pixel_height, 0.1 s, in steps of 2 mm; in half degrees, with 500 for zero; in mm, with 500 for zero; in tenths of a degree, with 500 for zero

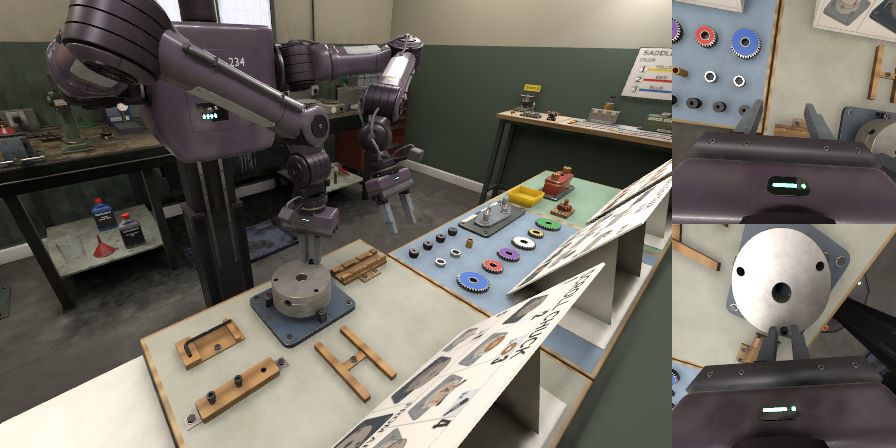R -50 417 583, 0 100 0, -95 0 32, 19. L 158 372 656, 32 88 -34, -73 0 -69, 60. Base. Camera 1375, 1 49 87, 100 -1 0

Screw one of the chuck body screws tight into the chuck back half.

R310256479500446500500 L401223501 B500500500
